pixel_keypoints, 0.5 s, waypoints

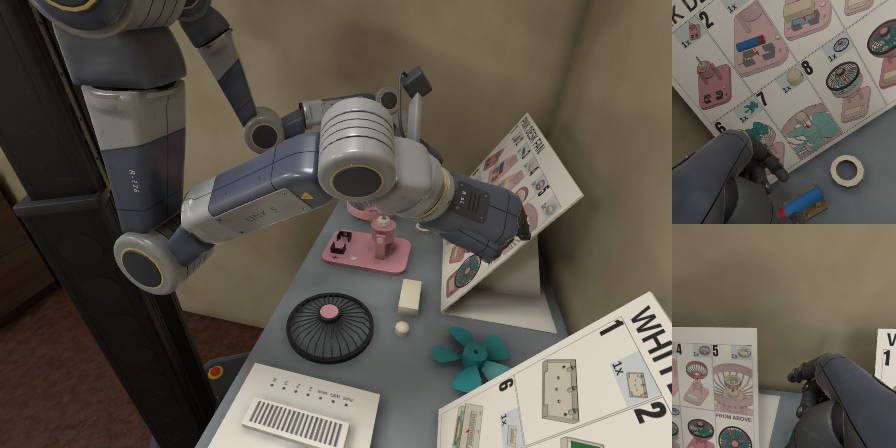R 184 3 455, 28 29 92, 92 18 -34, 72, tips 15 -12 123, 15 106 124, 6 44 75, -10 40 66, -21 39 60. L 224 -89 898, 0 89 45, -96 -13 26, 20, tips 15 -22 124, 15 -71 125, 6 -44 75, -10 -40 66, -21 -39 60. Base. Camera 490, -3 -84 -54

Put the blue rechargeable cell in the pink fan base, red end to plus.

R649451500604494498674512502t500500500i500500500m500500500r500500500l500500501 L592406536581469533594471535t500500500i500500500m500500500r500500499l500500500 B500500500
